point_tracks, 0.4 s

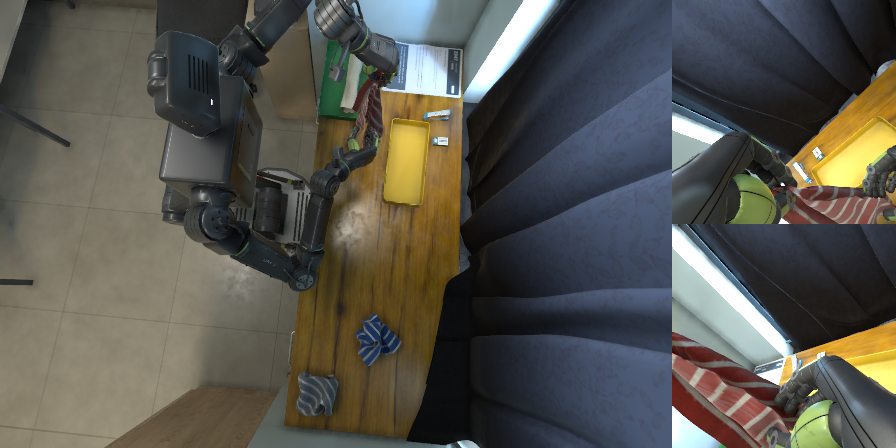R 80 -278 996, 2 -88 47, 99 9 12, 21, tips 15 30 124, 21 66 125, 4 66 125, -13 66 121, -28 68 110. L 104 -360 838, 3 6 100, -99 -15 4, 0, tips 17 -46 122, 22 -56 126, 4 -53 124, -13 -49 122, -27 -51 110. Base. Camera 1922, 0 -20 -98
0: (362.5, 161.7, 0.939)
1: (355.1, 128.8, 0.994)
2: (368.6, 130.6, 0.999)
3: (0.015, 0.030, 0.124)
4: (0.021, 0.066, 0.125)
5: (0.004, 0.066, 0.125)
6: (-0.013, 0.066, 0.121)
7: (-0.028, 0.068, 0.110)
10: (382.0, 51.5, 0.718)
11: (372.8, 78.6, 0.838)
12: (380.7, 79.6, 0.837)
13: (0.017, -0.046, 0.122)
14: (0.022, -0.056, 0.126)
15: (0.004, -0.053, 0.124)
16: (-0.013, -0.049, 0.122)
17: (-0.027, -0.051, 0.110)
base: (0.000, 0.000, 0.000)

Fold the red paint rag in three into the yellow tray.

0: (362.3, 161.8, 0.939)
1: (356.9, 129.2, 0.994)
2: (367.0, 130.6, 0.998)
3: (0.015, 0.035, 0.124)
4: (0.021, 0.060, 0.125)
5: (0.004, 0.059, 0.125)
6: (-0.013, 0.059, 0.121)
7: (-0.028, 0.061, 0.110)
10: (382.0, 51.7, 0.718)
11: (372.8, 78.6, 0.838)
12: (380.8, 79.7, 0.837)
13: (0.017, -0.059, 0.116)
14: (0.020, -0.045, 0.121)
15: (0.004, -0.049, 0.123)
16: (-0.013, -0.050, 0.122)
